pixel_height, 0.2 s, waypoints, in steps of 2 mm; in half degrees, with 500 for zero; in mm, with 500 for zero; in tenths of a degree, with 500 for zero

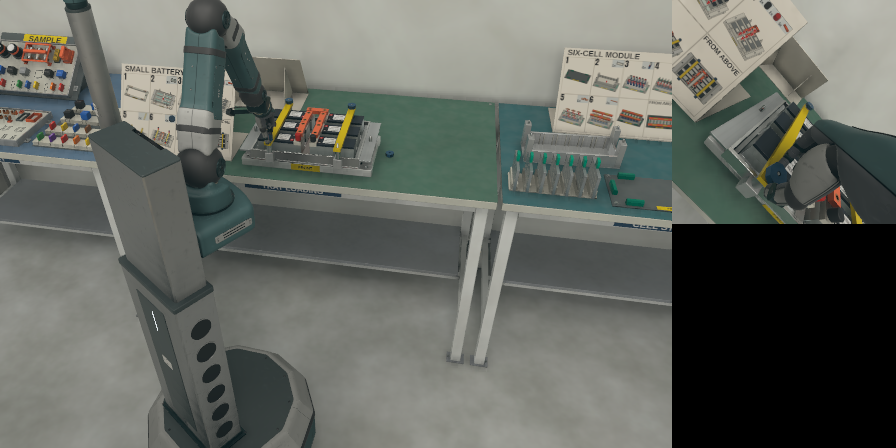R -231 974 1669, 8 100 -1, 15 0 99, 14, tips 15 26 125, 15 67 126, 7 43 74. Base. Camera 1947, -1 63 78, 100 1 0

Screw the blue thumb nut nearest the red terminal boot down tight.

R268136486500500500486t501515495i503487495m500500498 B500500500
